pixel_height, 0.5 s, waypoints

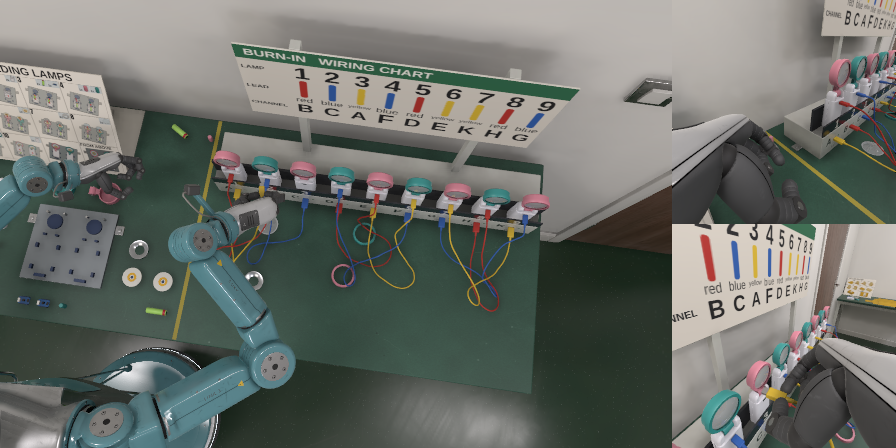R -148 1086 337, 0 79 61, 100 -4 5, 1, tips 18 35 106, 18 57 108, 7 45 63. L -468 1223 400, 57 76 -31, -51 2 -86, 12, tips 17 -28 106, 17 -66 108, 7 -44 74. Base. Camera 1357, 1 97 24, 100 -1 0

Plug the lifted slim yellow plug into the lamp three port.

R296209155497524498499t501507497i501492496m500500500 L137185134500500500501t500501500i500499500m500500499 B500500500
